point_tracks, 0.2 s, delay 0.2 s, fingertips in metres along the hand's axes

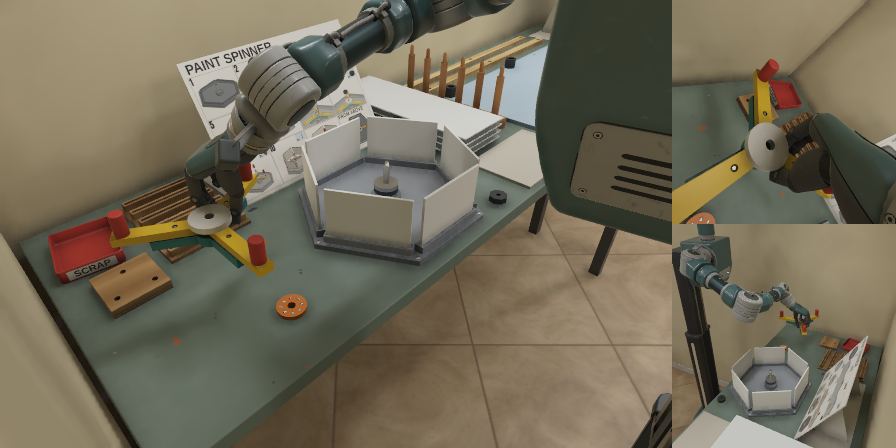R -160 -16 670, 4 74 67, -95 -18 25, 20, tips 15 32 127, 22 67 127, 3 68 128, -11 43 55, -21 52 105. Base. Camera 529, -5 -80 -60
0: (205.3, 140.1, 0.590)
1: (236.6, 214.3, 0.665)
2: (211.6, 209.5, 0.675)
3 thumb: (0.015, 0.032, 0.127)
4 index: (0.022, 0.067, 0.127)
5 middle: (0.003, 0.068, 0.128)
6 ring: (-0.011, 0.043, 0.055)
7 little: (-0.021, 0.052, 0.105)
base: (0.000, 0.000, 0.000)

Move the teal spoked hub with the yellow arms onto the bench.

0: (204.5, 189.5, 0.619)
1: (229.4, 254.5, 0.696)
2: (214.1, 251.5, 0.702)
3 thumb: (0.019, 0.060, 0.117)
4 index: (0.021, 0.052, 0.124)
5 middle: (0.004, 0.055, 0.123)
7 little: (-0.020, 0.055, 0.106)
